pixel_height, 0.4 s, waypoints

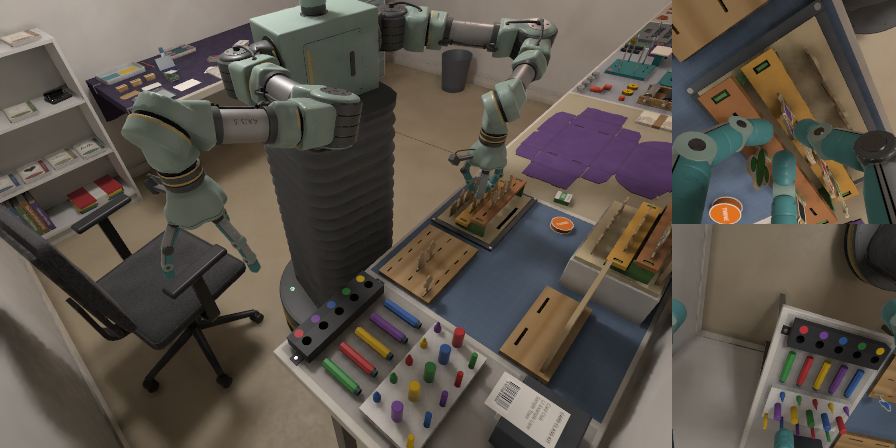R -249 473 456, 0 100 0, 85 0 53, 142, tips 0 -82 147, 71 41 147, -71 41 147. L 317 665 804, -3 100 3, -70 -4 72, 19, tips 0 17 147, 15 -9 146, -15 -9 146. Base. Camera 781, -6 68 73, 100 9 0

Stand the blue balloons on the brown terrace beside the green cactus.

R215249308500500500500i500500500 L473185169500500500501t500500500i500499500m500500500 B500500500
